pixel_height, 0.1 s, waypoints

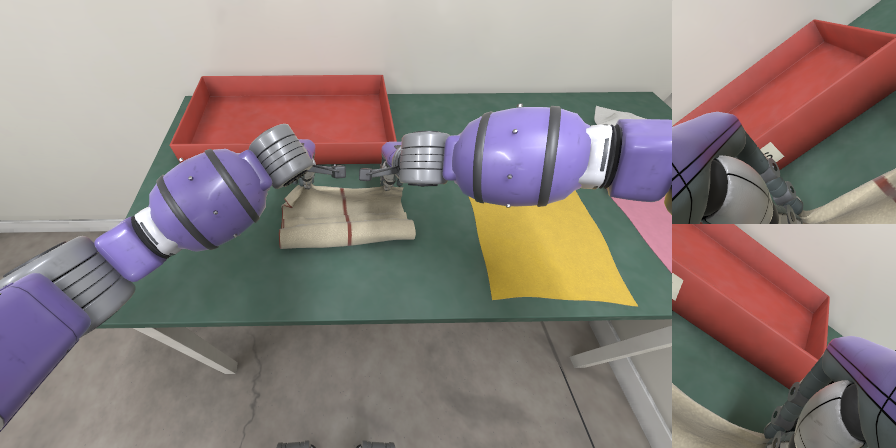R 112 472 439, 0 99 11, 0 -11 99, 0, tips 15 40 125, 22 51 126, 6 49 125, -12 47 122. L -61 466 439, 0 99 11, 0 11 -99, 0, tips 15 -40 126, 22 -53 126, 3 -44 124, -12 -47 122. Base. Head 0 55. Camera 547, 0 82 57, 100 0 0

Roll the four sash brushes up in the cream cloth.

R388182091499501500501t506539477i497475488m499490494r500500500 L306180100498500500500t506458476i497526487m503508495 B500500500 E501500
